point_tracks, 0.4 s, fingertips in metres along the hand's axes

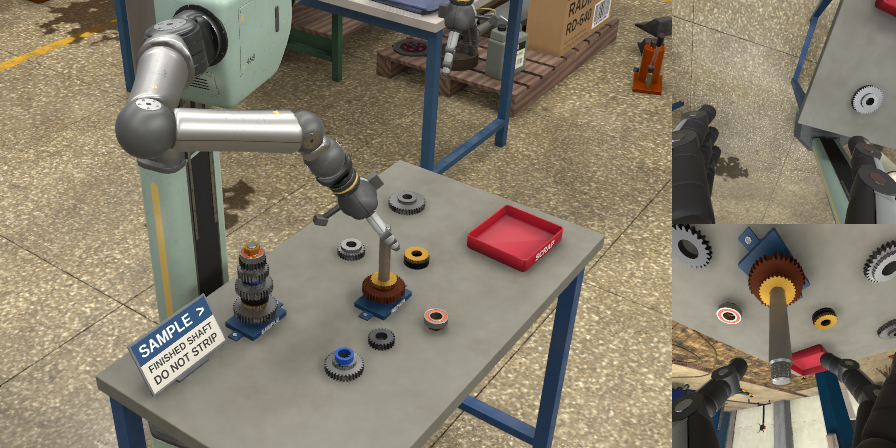R 96 13 1860, 51 59 63, -34 -54 77, 73, tips 0 -47 145, 23 103 129, 0 44 146, -23 102 129. L 298 -408 2294, -1 83 56, -43 51 -75, 126, tips 0 76 145, 23 -74 147, 0 -74 147, -23 -74 147. Base. Camera 2048, 0 -83 -56
0: (353.5, 193.3, 1.784)
1: (392.1, 242.6, 1.824)
2: (374.5, 217.3, 1.896)
3 thumb: (0.000, -0.047, 0.145)
4 index: (0.023, 0.103, 0.129)
5 middle: (0.000, 0.044, 0.146)
6 ring: (-0.023, 0.102, 0.129)
10: (459.6, 11.3, 2.227)
11: (445.7, 69.0, 2.239)
12: (465.1, 47.0, 2.349)
13 thumb: (0.000, 0.076, 0.145)
14 index: (0.023, -0.074, 0.147)
15 middle: (0.000, -0.074, 0.147)
16 ring: (-0.023, -0.074, 0.147)
base: (0.000, 0.000, 0.000)

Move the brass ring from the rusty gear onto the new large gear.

0: (352.3, 233.3, 1.833)
1: (390.1, 280.6, 1.872)
2: (372.9, 254.4, 1.945)
10: (459.9, 11.5, 2.227)
11: (446.1, 69.3, 2.240)
12: (465.5, 47.2, 2.349)
